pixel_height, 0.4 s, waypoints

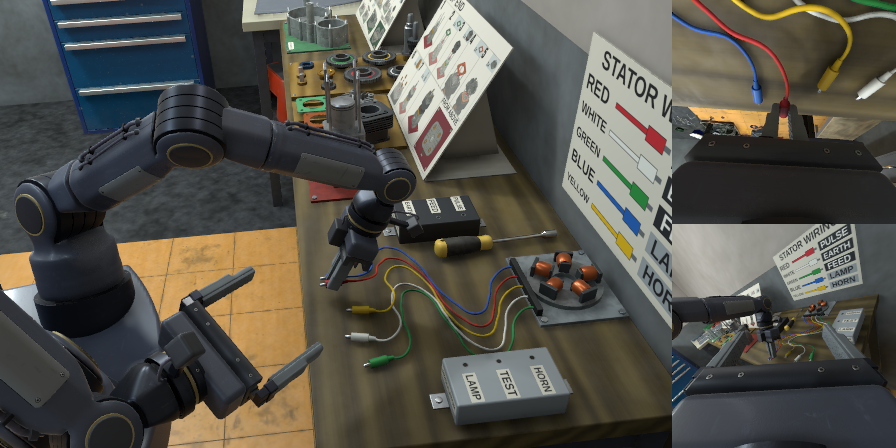R -88 487 504, 68 7 73, 65 40 -64, 110. L -33 698 807, -43 90 -4, 9 0 -100, 12. Camera 737, -2 58 81, 100 4 0

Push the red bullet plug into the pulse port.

R276314251500500500500 L358241094506498459488
